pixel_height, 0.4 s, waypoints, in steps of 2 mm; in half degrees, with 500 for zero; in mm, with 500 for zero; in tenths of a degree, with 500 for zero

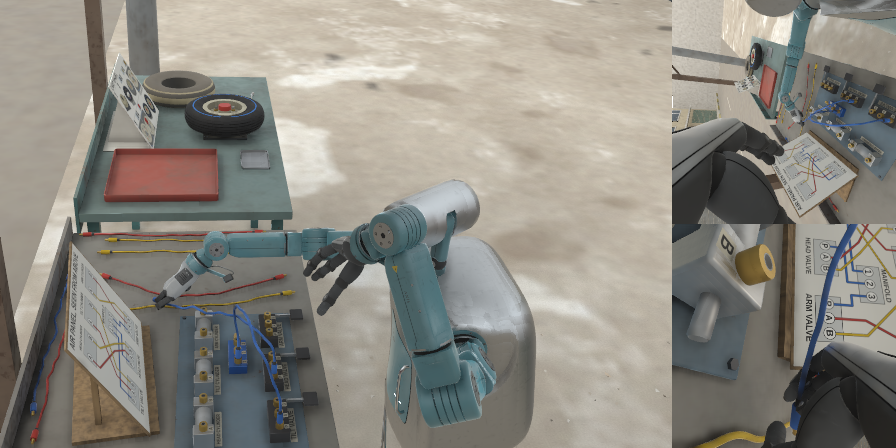R -388 1283 1776, -47 83 29, -53 0 -85, 14, tips 17 26 106, 17 67 107, 6 44 74. L 20 761 1115, -57 81 -13, 14 -6 -99, 96, tips 15 12 123, 21 -106 124, 4 -106 125. Base. Camera 2153, 3 49 87, 100 -7 0

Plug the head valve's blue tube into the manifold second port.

R165300438499502499499t500500500i500500500m500500499 L317290696 B500500500
